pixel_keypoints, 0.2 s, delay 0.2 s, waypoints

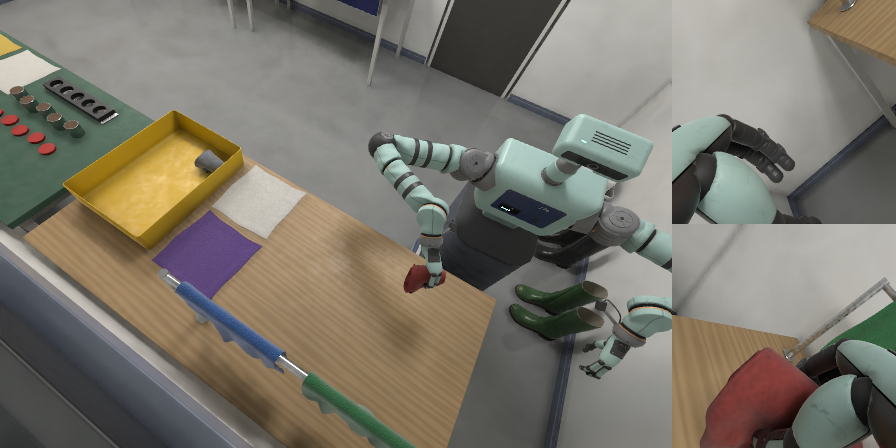R 272 163 921, -8 67 74, 6 74 -67, 21, tips 13 22 105, 18 56 105, 3 55 106. L 695 376 863, -10 51 85, 46 -74 50, 40, tips 13 -13 104, 18 -66 105, 3 -66 105. Base. Camera 1832, 10 -52 -85

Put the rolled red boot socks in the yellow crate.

R587515502574547500573559506t500503499i500499500m500498499 L785689500747682502746717497t500501500i500500500m500500500 B500500500
